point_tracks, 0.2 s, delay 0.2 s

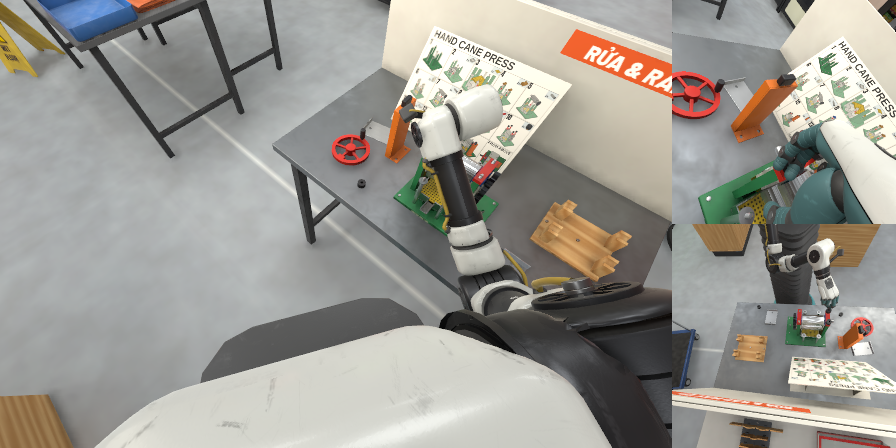R 224 -181 687, 0 48 88, 13 -87 47, 30, tips 15 23 124, 24 70 125, 6 67 124, -10 40 66, -21 39 60. Base. Camera 733, 0 -49 -87
0: (444.0, 106.6, 0.582)
1: (427.7, 156.0, 0.675)
2: (427.1, 140.5, 0.699)
3: (0.015, 0.023, 0.124)
4: (0.024, 0.070, 0.125)
5: (0.006, 0.067, 0.124)
6: (-0.010, 0.040, 0.066)
7: (-0.021, 0.039, 0.060)
base: (0.000, 0.000, 0.000)

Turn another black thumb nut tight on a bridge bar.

0: (440.8, 100.0, 0.595)
1: (425.3, 150.1, 0.687)
2: (424.7, 134.0, 0.713)
4: (0.024, 0.071, 0.125)
5: (0.006, 0.075, 0.127)
6: (-0.010, 0.041, 0.066)
7: (-0.021, 0.039, 0.059)
base: (0.000, 0.000, 0.001)
